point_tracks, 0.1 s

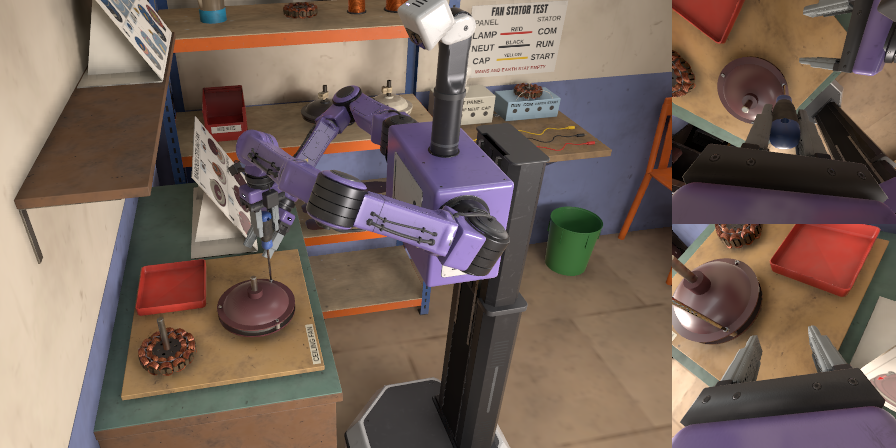R -209 65 1547, -46 89 -5, -75 -36 56, 66. L -169 9 1389, 3 84 54, 78 -36 52, 33. Base. Camera 988, -1 -84 -55
0: (278.1, 207.6, 1.552)
1: (268.2, 253.3, 1.523)
2: (246.7, 241.0, 1.571)
10: (260.2, 183.0, 1.324)
11: (274.2, 222.6, 1.403)
12: (255.6, 230.6, 1.375)
base: (0.000, 0.000, 0.000)

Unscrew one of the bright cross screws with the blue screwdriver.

0: (277.9, 207.7, 1.552)
1: (268.0, 253.4, 1.523)
2: (246.5, 241.2, 1.571)
10: (260.5, 184.1, 1.324)
11: (266.9, 225.1, 1.398)
12: (263.9, 229.6, 1.382)
